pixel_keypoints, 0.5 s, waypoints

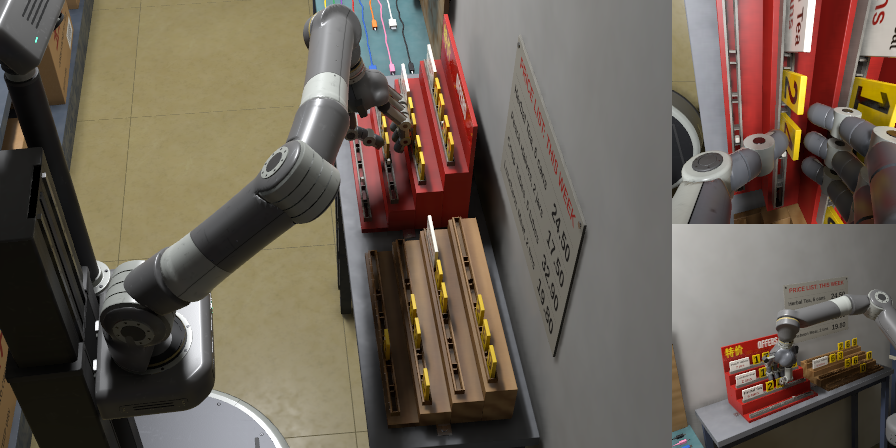R 88 -170 1981, 34 62 70, 94 -29 -19, 15, tips 0 -8 174, 30 31 178, 0 30 179, -30 31 178. Camera 1448, -2 -68 -73

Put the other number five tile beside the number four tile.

R527317465536387467556378467t500499501i500500500m500500500r500501500
